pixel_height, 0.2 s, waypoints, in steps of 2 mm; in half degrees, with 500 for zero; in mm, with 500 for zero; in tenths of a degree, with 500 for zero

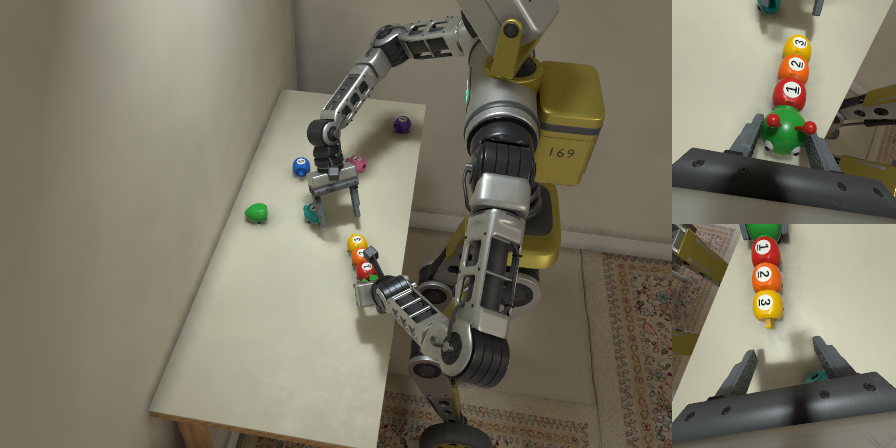R 10 1108 1069, 18 89 -42, -92 1 -38, 78. L 83 1134 873, -16 74 65, 97 0 23, 55. Base. Camera 1898, 0 73 69, 100 0 0

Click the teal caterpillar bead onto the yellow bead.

R313197403480467489500 L372287382499498500487 B500500500
